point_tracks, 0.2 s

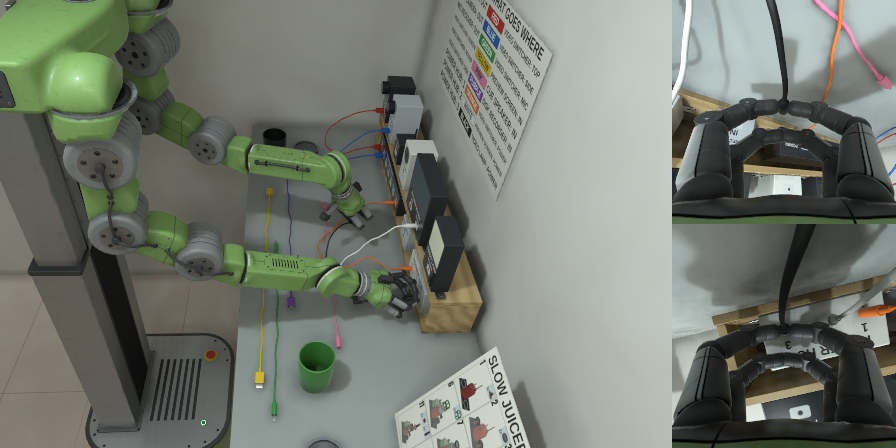R 200 184 1335, 86 24 44, -7 -82 57, 6, tips 18 -10 130, 18 12 130, -18 4 131, -18 -5 131. L 62 -15 1490, 29 47 83, -62 -57 54, 6, tips 18 10 130, 18 -12 131, -18 -5 131, -18 5 131. Base. Camera 1070, 9 -73 -68
0: (374.1, 286.4, 1.282)
1: (413.8, 299.6, 1.328)
2: (412.2, 290.4, 1.342)
3: (0.018, -0.010, 0.130)
4: (0.018, 0.012, 0.130)
5: (-0.018, 0.004, 0.131)
6: (-0.018, -0.005, 0.131)
10: (345.1, 196.2, 1.390)
11: (353.8, 215.1, 1.497)
12: (359.6, 220.3, 1.483)
13: (0.018, 0.010, 0.130)
14: (0.018, -0.012, 0.131)
15: (-0.018, -0.005, 0.131)
16: (-0.018, 0.005, 0.131)
base: (0.000, 0.000, 0.000)

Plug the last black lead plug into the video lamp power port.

0: (377.8, 285.0, 1.278)
1: (417.6, 296.9, 1.325)
2: (416.4, 289.9, 1.336)
3: (0.018, 0.006, 0.119)
4: (0.021, -0.015, 0.109)
5: (-0.018, -0.023, 0.107)
6: (-0.018, 0.023, 0.108)
10: (345.4, 196.3, 1.390)
11: (354.7, 215.8, 1.496)
12: (359.1, 219.8, 1.485)
13: (0.018, -0.002, 0.122)
14: (0.020, 0.007, 0.118)
15: (-0.018, 0.016, 0.117)
16: (-0.018, -0.017, 0.116)
